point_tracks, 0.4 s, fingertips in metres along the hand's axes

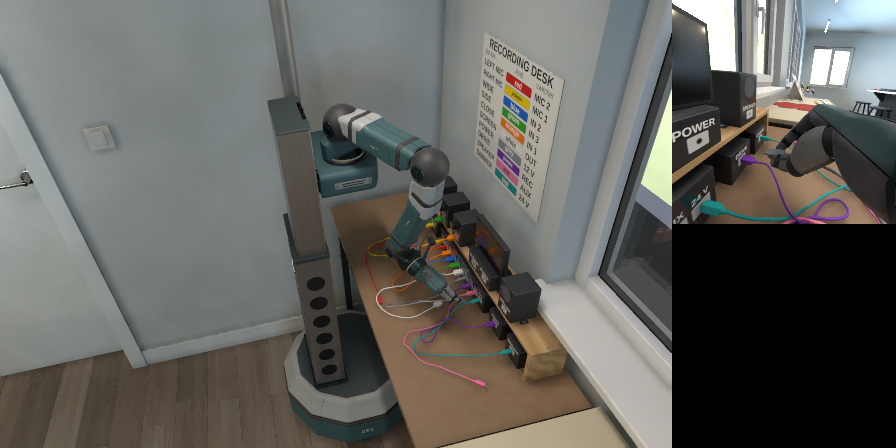R 360 223 1486, 75 62 23, 5 30 -95, 0, tips 14 36 124, 16 58 125, 7 45 63. Base. Camera 1219, -9 -79 -60
0: (428.3, 274.0, 1.458)
1: (455.9, 296.8, 1.496)
2: (457.8, 299.8, 1.477)
3 thumb: (0.014, 0.036, 0.124)
4 index: (0.016, 0.058, 0.125)
5 middle: (0.007, 0.045, 0.063)
base: (0.000, 0.000, 0.000)

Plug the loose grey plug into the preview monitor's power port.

0: (429.7, 261.3, 1.474)
1: (459.1, 283.2, 1.506)
2: (461.4, 285.1, 1.487)
3 thumb: (0.016, 0.055, 0.118)
4 index: (0.019, 0.040, 0.119)
5 middle: (0.007, 0.045, 0.062)
